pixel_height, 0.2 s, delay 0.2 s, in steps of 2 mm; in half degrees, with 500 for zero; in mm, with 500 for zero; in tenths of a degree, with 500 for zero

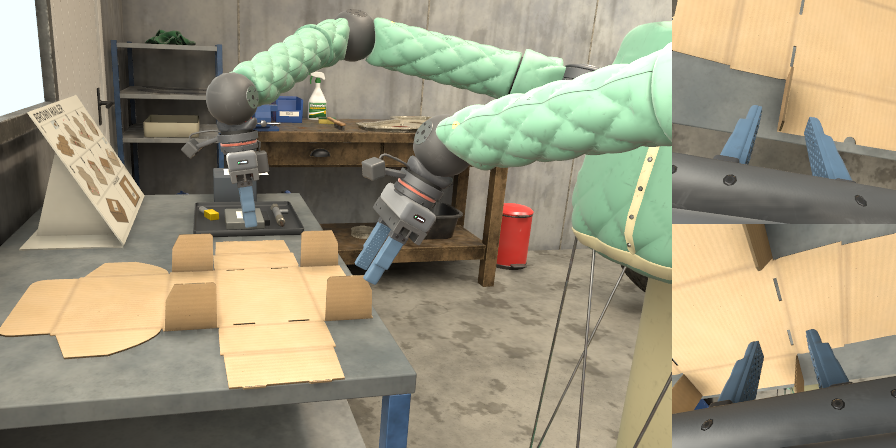R -144 286 1012, 14 99 -2, -21 5 98, 45. L 60 301 815, -47 88 -5, -19 -5 98, 45. Base. Camera 1248, 1 28 96, 100 -4 0

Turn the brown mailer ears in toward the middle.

R193217481507500491500 L383272468487498543500 B500500500
